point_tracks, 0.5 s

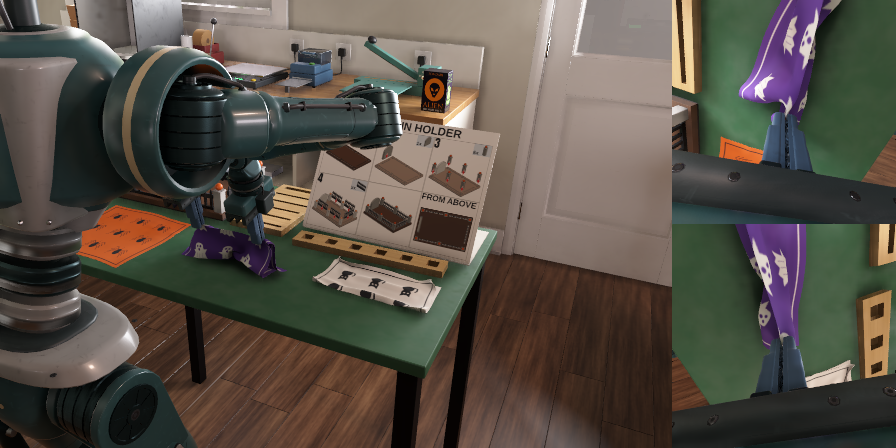R -162 26 1235, 8 79 60, 43 -57 70, 2. L -301 -6 1295, 8 79 61, -41 58 -70, 1. Base. Camera 634, 2 -91 -42
0: (246.8, 187.5, 1.162)
1: (253.8, 238.8, 1.227)
2: (259.3, 232.6, 1.242)
10: (183.4, 174.0, 1.222)
11: (193.5, 223.2, 1.288)
12: (199.1, 217.5, 1.303)
base: (0.000, 0.000, 0.000)

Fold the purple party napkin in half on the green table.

0: (240.8, 198.1, 1.151)
1: (250.1, 247.2, 1.221)
2: (255.1, 240.9, 1.234)
10: (177.5, 184.1, 1.210)
11: (189.9, 231.2, 1.281)
12: (195.2, 225.3, 1.295)
